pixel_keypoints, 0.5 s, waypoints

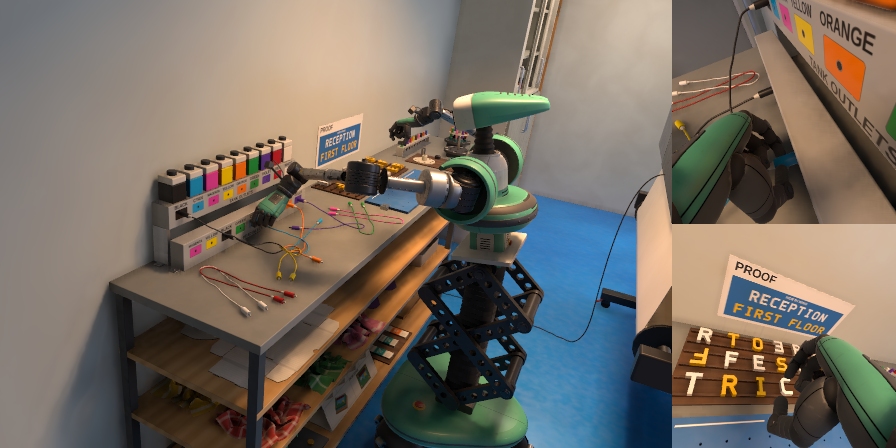R 247 -333 2207, -35 86 38, -56 -52 64, 12, tips 17 28 107, 17 66 108, 6 43 75, -10 41 66, -22 39 60. L -260 7 1775, -41 78 48, 43 -30 85, 0, tips 14 -37 105, 19 -59 107, 7 -45 63, -10 -42 56, -22 -42 51. Base. Camera 756, 9 -92 -39

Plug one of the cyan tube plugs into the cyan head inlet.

R570338500561381500556376500t500500500i500501500m500500499r500499500l500500500 L434459500424499503419504498t500508500i499493499m500500502r500500500l500501501 B500500500
